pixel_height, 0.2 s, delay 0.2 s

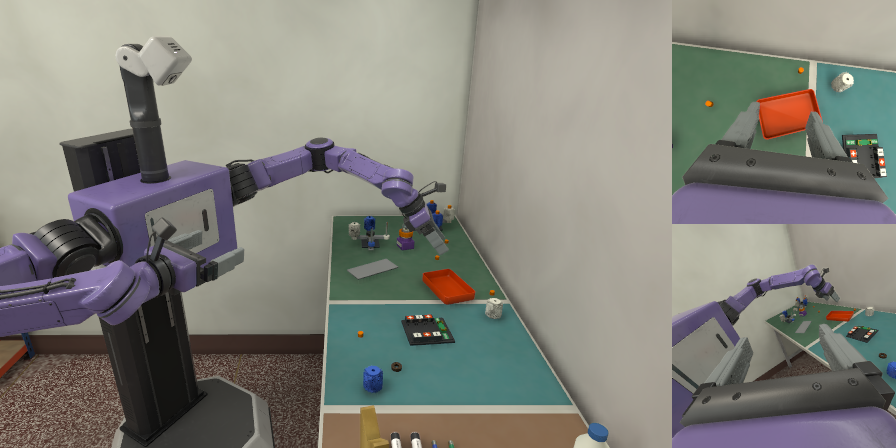R -229 360 747, 49 7 87, 86 12 -50, 94. L 281 530 1111, 59 80 -4, -9 1 -100, 66. Camera 667, -1 39 92, 100 1 0

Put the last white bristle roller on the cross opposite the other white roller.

R215246307 L479260134497526491500
